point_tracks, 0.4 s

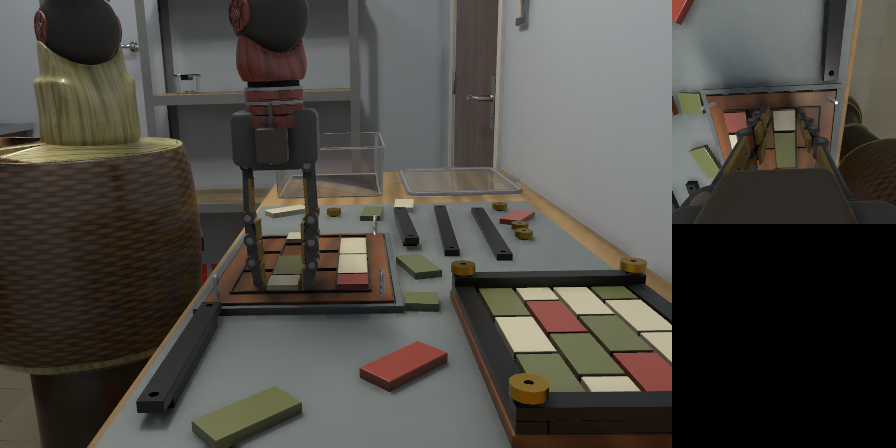R -61 50 711, 3 97 24, -100 2 4, 44. Camera 268, -3 -97 -24
0: (276.9, 163.0, 0.682)
1: (310.1, 265.9, 0.710)
2: (255.1, 267.0, 0.712)

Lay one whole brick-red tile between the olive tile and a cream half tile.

0: (287.4, 133.1, 0.652)
1: (323.0, 242.8, 0.675)
2: (262.9, 242.2, 0.685)
